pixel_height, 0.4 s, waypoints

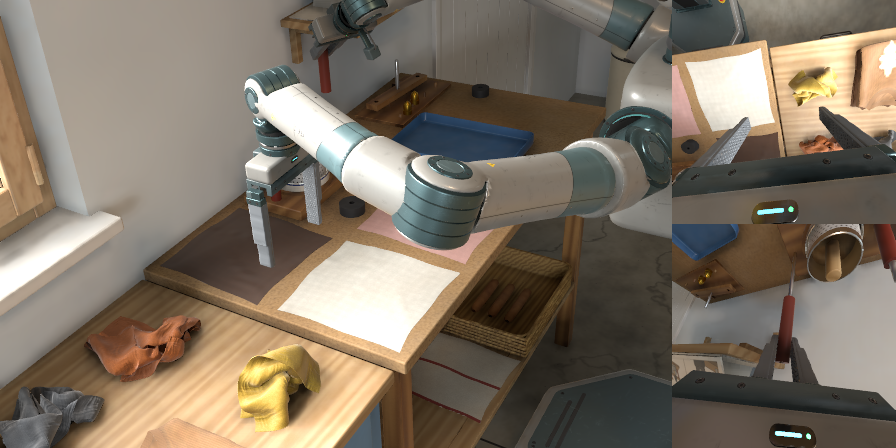R -81 673 1753, -37 62 69, -88 0 -48, 23. L -130 763 1157, 0 100 0, -53 0 -85, 128. Base. Camera 990, -4 54 84, 100 7 0

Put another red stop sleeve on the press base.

R312052302501499501492 L291236227 B500500500
